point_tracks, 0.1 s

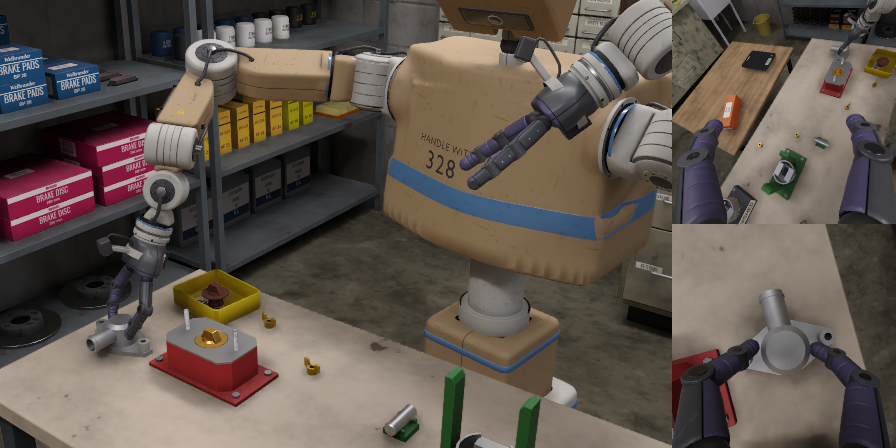R -356 163 1343, -34 93 13, -60 -32 74, 52, tips 0 -34 146, 0 35 147. L 159 -63 923, -78 59 20, 9 -20 97, 126, tips 0 75 146, 0 -74 147. Base. Camera 1526, 1 -92 -40
0: (143.8, 253.9, 1.328)
1: (130.4, 329.7, 1.317)
2: (112.9, 312.1, 1.370)
3: (0.000, -0.034, 0.146)
4: (0.000, 0.035, 0.147)
10: (561.6, 103.6, 0.899)
11: (469.3, 160.3, 0.994)
12: (478.6, 177.7, 0.852)
13: (0.000, 0.075, 0.146)
14: (0.000, -0.074, 0.147)
base: (0.000, 0.000, 0.000)

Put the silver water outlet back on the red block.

0: (143.9, 254.4, 1.329)
1: (129.7, 329.4, 1.319)
2: (113.6, 313.2, 1.368)
3: (0.000, -0.031, 0.146)
4: (0.000, 0.032, 0.147)
10: (561.9, 103.5, 0.899)
11: (469.5, 160.1, 0.995)
12: (478.9, 177.6, 0.852)
